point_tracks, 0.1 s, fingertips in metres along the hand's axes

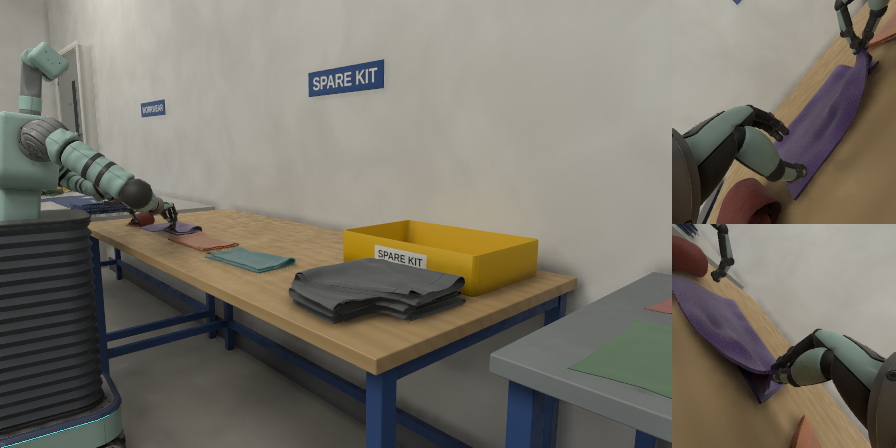R -638 -9 1909, 17 78 60, 30 -62 72, 0, tips 11 36 105, 19 43 106, 4 36 104. L -796 -28 2038, 37 87 33, -81 48 -34, 46, tips 12 -10 104, 18 -69 105, 3 -69 105. Base. Camera 349, 0 -99 -16
0: (159.6, 195.8, 1.838)
1: (170.2, 222.4, 1.902)
2: (173.0, 219.2, 1.917)
3 thumb: (0.011, 0.036, 0.105)
4 index: (0.019, 0.043, 0.106)
5 middle: (0.004, 0.036, 0.104)
10: (129.1, 190.7, 1.998)
11: (136.3, 220.0, 2.026)
12: (151.3, 212.5, 2.049)
13 thumb: (0.012, -0.010, 0.104)
14 index: (0.018, -0.069, 0.105)
15 middle: (0.003, -0.069, 0.105)
base: (0.000, 0.000, 0.000)

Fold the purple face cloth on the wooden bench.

0: (159.6, 195.8, 1.837)
1: (170.2, 222.4, 1.902)
2: (173.0, 219.2, 1.917)
3 thumb: (0.016, 0.062, 0.092)
4 index: (0.016, 0.025, 0.097)
5 middle: (0.005, 0.030, 0.101)
10: (131.0, 190.5, 2.012)
11: (134.6, 220.4, 2.035)
12: (150.8, 214.0, 2.063)
13 thumb: (0.012, -0.008, 0.104)
